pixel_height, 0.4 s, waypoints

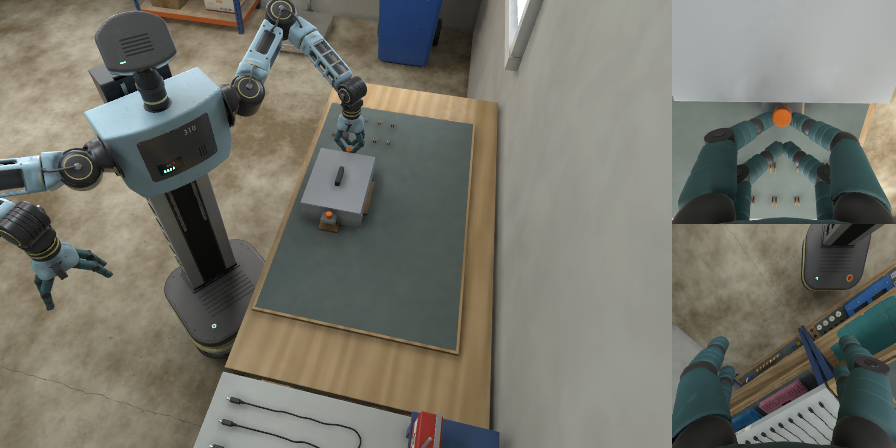R -582 903 515, 0 100 0, 78 0 63, 112, tips 19 -66 131, 19 66 131, -19 66 131, -19 -66 131. L 54 1058 1138, 0 100 0, -97 0 23, 12, tips 19 12 130, 19 -16 131, -19 -7 131, -19 6 131. Base. Camera 1135, 1 80 61, 100 -1 0

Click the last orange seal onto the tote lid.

R075282232 L349140100500500500517t500509501i500493500m500488500r500514500 B500500500
